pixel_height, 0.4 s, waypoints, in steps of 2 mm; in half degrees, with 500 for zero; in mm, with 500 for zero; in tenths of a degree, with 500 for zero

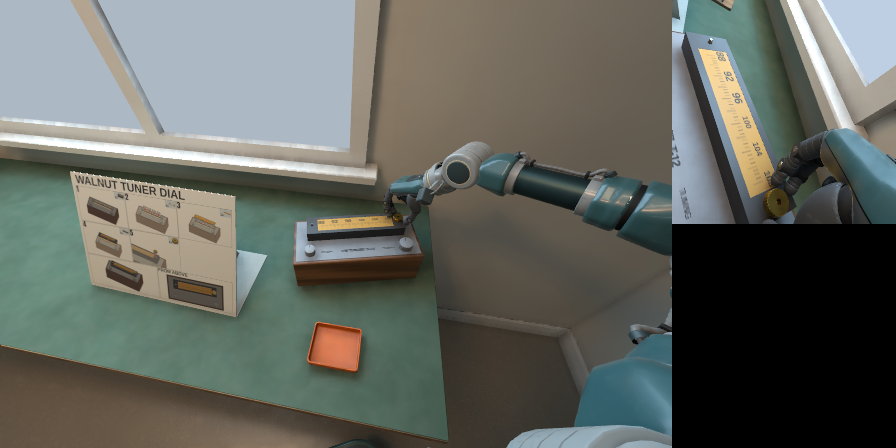R 159 478 475, 1 100 0, -69 1 72, 30, tips 16 24 124, 24 70 126, 6 69 125, -10 40 66, -22 39 58. Base. Camera 1432, 0 73 68, 100 0 0

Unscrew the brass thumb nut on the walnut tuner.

R398215477500574501501t500500500i500500500m500500500r500500500l500500501 B500500500
